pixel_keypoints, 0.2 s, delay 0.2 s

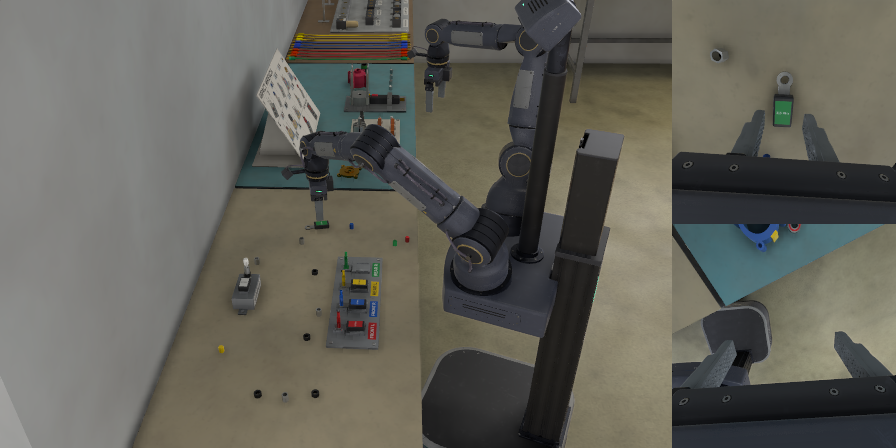R 318 -394 2201, 3 82 57, 43 -52 74, 110. L -50 -36 2038, 3 82 57, -9 -56 82, 42. Base. Camera 1177, -3 -82 -57

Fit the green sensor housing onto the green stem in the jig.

R600262500591327500604304500 L480440506482482506484499506
